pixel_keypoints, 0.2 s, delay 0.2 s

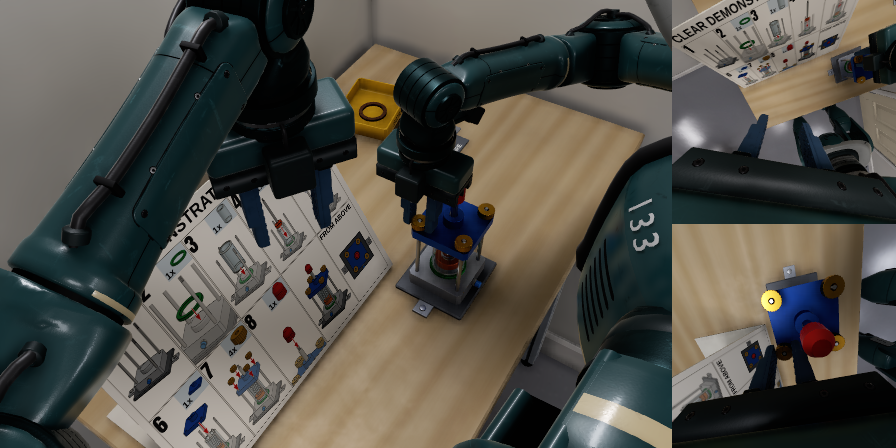R 114 -8 850, 6 65 76, 83 39 -40, 22. L -39 -3 541, 6 64 77, 94 -30 18, 44. Base. Camera 794, -6 -65 -76

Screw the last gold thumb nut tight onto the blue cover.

R588392500565482500604498500 L435332501 B500500500
